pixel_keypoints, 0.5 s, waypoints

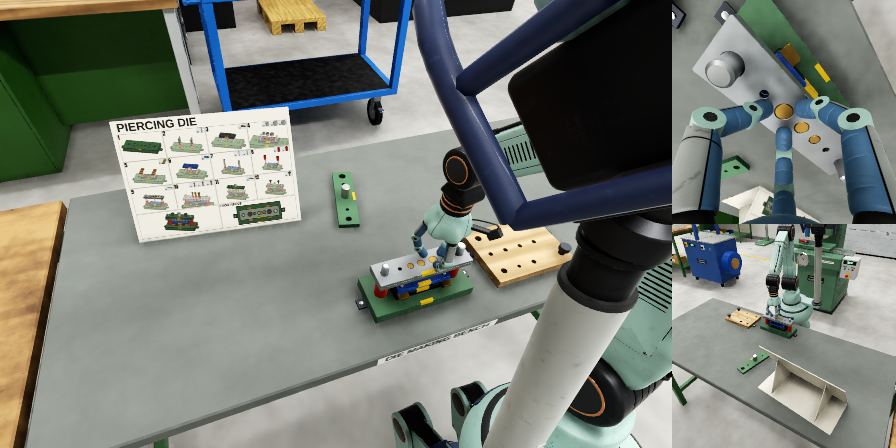R 216 69 827, -7 68 73, -79 41 -45, 25, tips 0 -20 145, 17 10 146, -19 11 146. Base. Camera 759, 3 -69 -73

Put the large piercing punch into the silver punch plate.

R613484491604536490592547494t500500499i497498498m506497497
